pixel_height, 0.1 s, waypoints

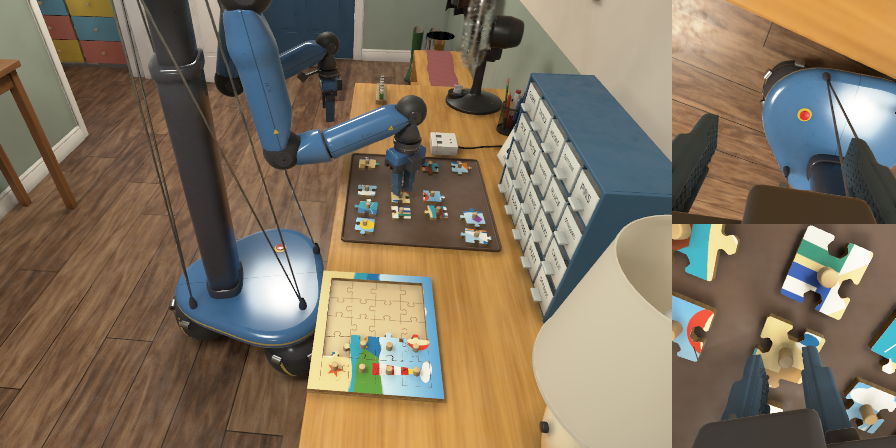R 181 707 996, 0 100 0, -87 0 -50, 28. L -23 697 1433, 0 100 0, 13 0 -99, 94. Base. Camera 750, 0 64 77, 100 0 0

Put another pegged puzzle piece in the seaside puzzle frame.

R400190034 L327110053500500500500 B500500500
